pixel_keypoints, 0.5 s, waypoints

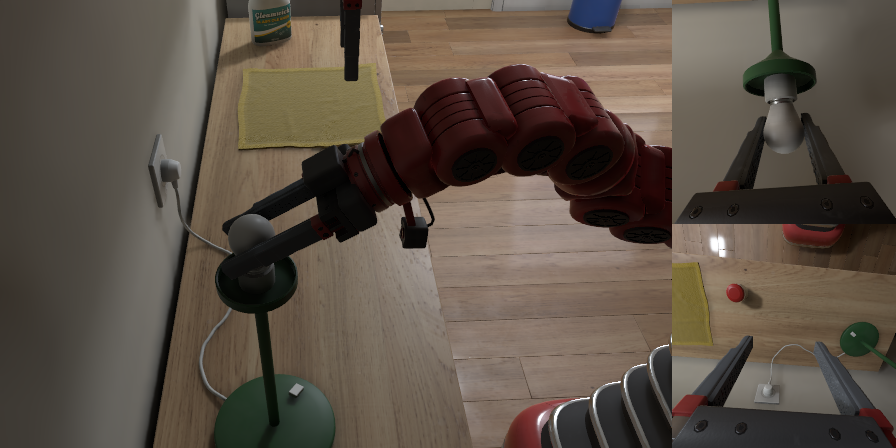R 17 -226 853, 0 73 68, 5 68 -73, 80. L -95 21 614, -86 43 26, 11 68 -73, 43. Camera 785, 0 -73 -68

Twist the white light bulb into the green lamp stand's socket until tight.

R512124499509220499513275499 L492524432388551533423505510
